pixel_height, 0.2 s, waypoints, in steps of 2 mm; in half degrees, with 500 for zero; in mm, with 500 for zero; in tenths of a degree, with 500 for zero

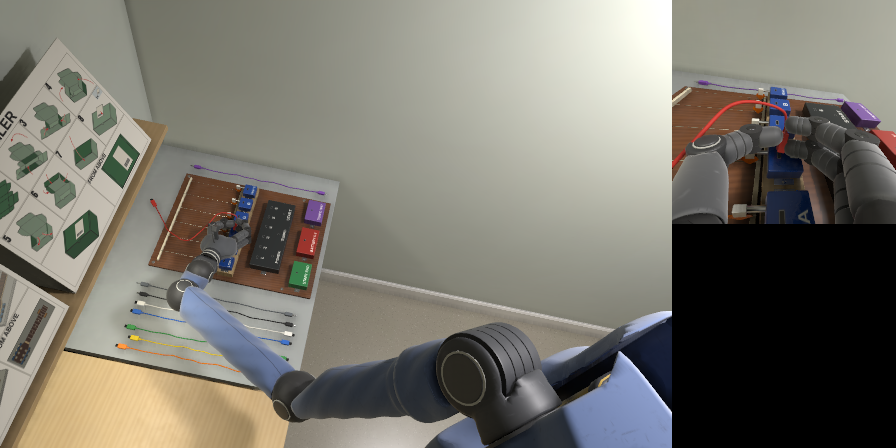R -146 1483 952, 30 34 89, 96 -13 -27, 0, tips 0 -13 160, 15 10 161, -15 10 161. Base. Camera 1557, 10 83 55, 99 -12 0

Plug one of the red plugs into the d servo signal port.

R235222037500500500499t500515489i500488493m500486492 B500500500
